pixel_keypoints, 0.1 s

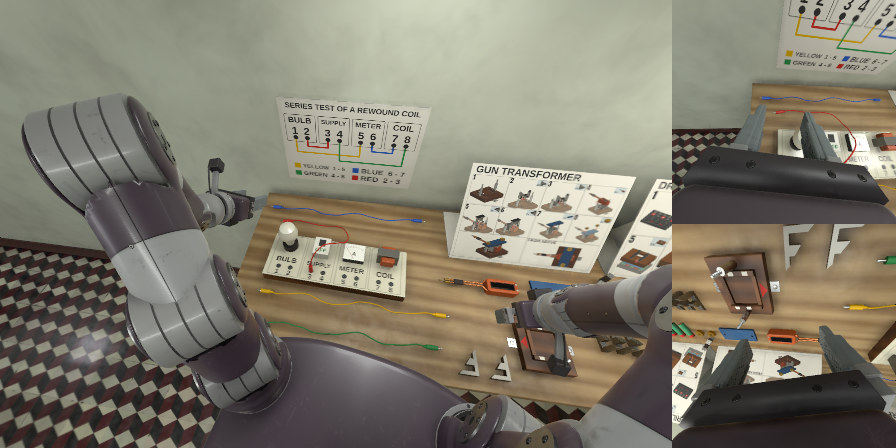R 421 204 627, 22 34 92, -98 10 20, 94. L -215 -65 725, 25 -22 94, 95 24 -19, 49. Base. Camera 786, 0 -61 -80

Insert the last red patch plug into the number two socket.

R703628511691659509645607517 L387472500 B500500500
